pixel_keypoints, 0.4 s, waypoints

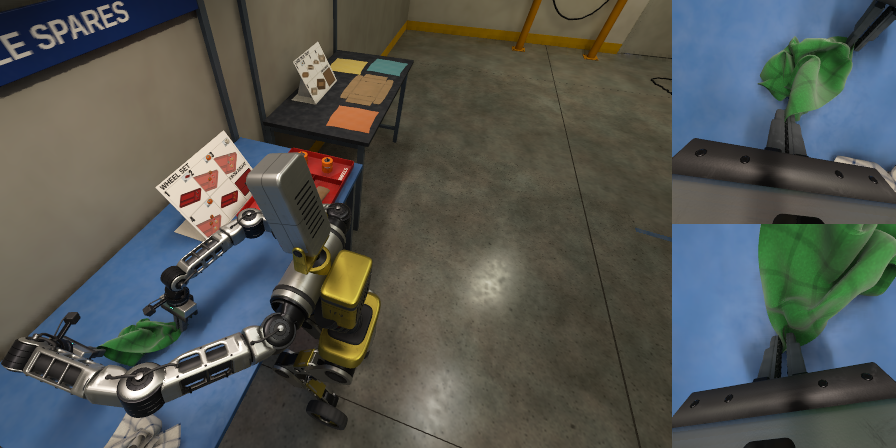R -514 340 1029, -16 85 50, -88 -35 32, 9. L -676 364 879, 5 36 93, 93 32 -18, 2. Base. Camera 1005, 0 -68 -74

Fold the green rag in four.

R342610501348650502344647499 L226689498265689499261686497 B500500500
